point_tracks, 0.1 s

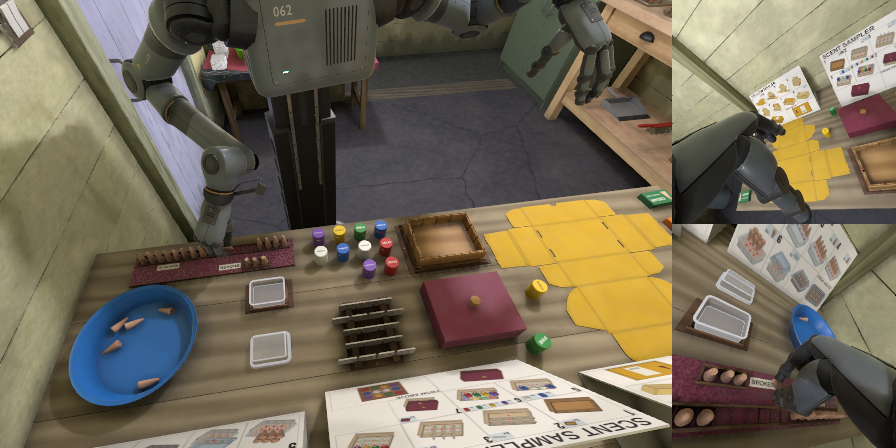R -279 60 796, -9 54 84, -31 79 -54, 0, tips 16 34 123, 24 58 125, 6 44 71, -13 40 63. L 443 -281 636, 1 63 78, -50 -67 55, 96, tips 17 13 122, 29 -106 123, 6 -107 125, -18 -107 121. Base. Camera 1551, -1 -62 -78
0: (212.2, 220.9, 0.695)
1: (225.3, 243.7, 0.801)
2: (221.3, 250.4, 0.790)
3: (0.016, 0.034, 0.123)
4: (0.024, 0.058, 0.125)
5: (0.006, 0.044, 0.071)
6: (-0.013, 0.040, 0.063)
10: (594.6, 13.9, 0.542)
11: (532.6, 70.6, 0.667)
12: (584.2, 95.5, 0.604)
13: (0.017, 0.013, 0.122)
14: (0.029, -0.106, 0.123)
15: (0.006, -0.107, 0.125)
16: (-0.018, -0.107, 0.121)
base: (0.000, 0.000, 0.000)

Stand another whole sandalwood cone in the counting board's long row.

0: (206.2, 213.7, 0.713)
1: (233.4, 238.9, 0.812)
2: (229.3, 245.6, 0.802)
3: (0.018, 0.037, 0.122)
4: (0.024, 0.054, 0.124)
10: (594.5, 14.2, 0.543)
11: (532.5, 70.7, 0.668)
12: (584.1, 95.6, 0.604)
